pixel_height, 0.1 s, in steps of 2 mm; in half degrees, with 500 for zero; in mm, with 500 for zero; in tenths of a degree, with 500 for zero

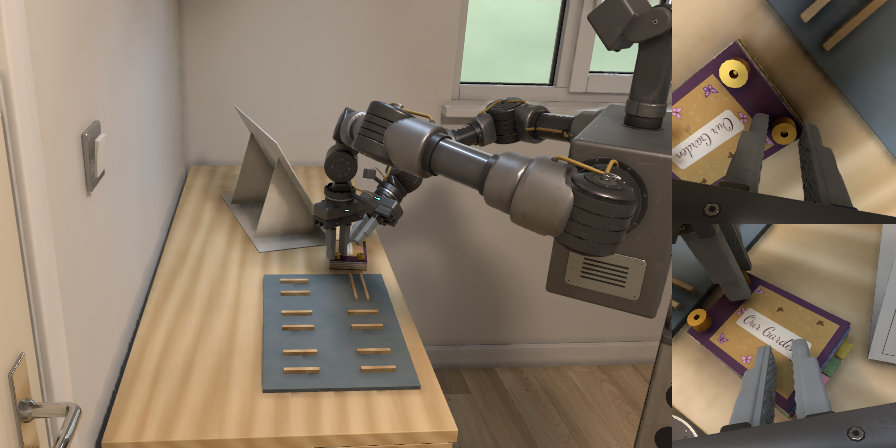R 72 626 1487, -56 60 -57, -71 0 70, 14. L 27 624 1397, 0 100 0, -76 0 -65, 25. Base. Camera 1483, 1 37 93, 100 -4 0

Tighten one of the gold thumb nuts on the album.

R355240424501500498500 L336251430500553500488
